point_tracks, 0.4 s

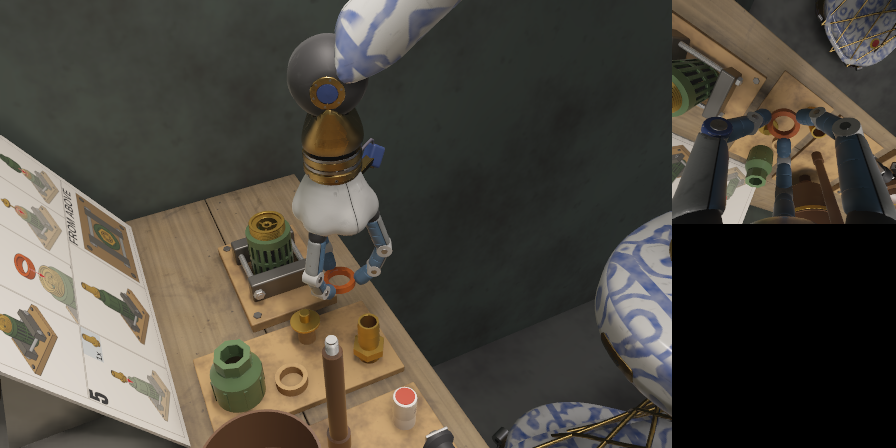R 4 59 689, 5 77 64, 50 53 -68, 34, tips 0 -25 147, 21 12 147, -22 12 146. Base. Camera 580, -5 -78 -63
0: (333.5, 191.3, 0.612)
1: (327.1, 259.9, 0.707)
2: (350.1, 286.9, 0.670)
3: (0.000, -0.025, 0.147)
4: (0.021, 0.012, 0.147)
5: (-0.022, 0.012, 0.146)
base: (0.000, 0.000, 0.000)

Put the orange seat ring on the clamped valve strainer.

0: (281.7, 121.6, 0.624)
1: (285.3, 201.3, 0.714)
2: (300.0, 218.2, 0.687)
3: (0.000, -0.018, 0.144)
4: (0.013, 0.008, 0.143)
5: (-0.014, 0.009, 0.143)
